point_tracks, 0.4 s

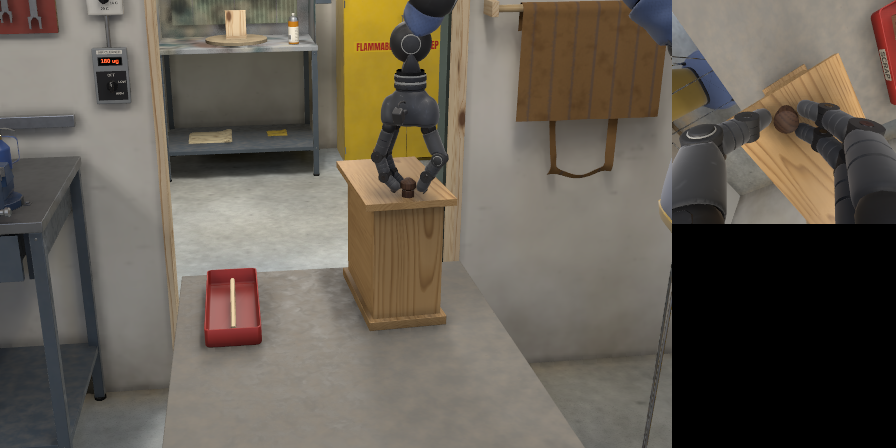R 141 -83 1669, 2 95 32, -91 -12 40, 29, tips 0 -27 176, 15 24 178, -15 25 178. Base. Camera 797, -1 -94 -34
0: (409.0, 118.2, 1.631)
1: (420.4, 181.0, 1.660)
2: (396.5, 178.5, 1.679)
3: (0.000, -0.027, 0.176)
4: (0.015, 0.024, 0.178)
5: (-0.015, 0.025, 0.178)
base: (0.000, 0.000, 0.000)

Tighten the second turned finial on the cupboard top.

0: (408.7, 118.3, 1.632)
1: (419.5, 181.0, 1.661)
2: (396.8, 178.7, 1.680)
3: (0.000, -0.025, 0.176)
4: (0.015, 0.023, 0.178)
5: (-0.015, 0.022, 0.178)
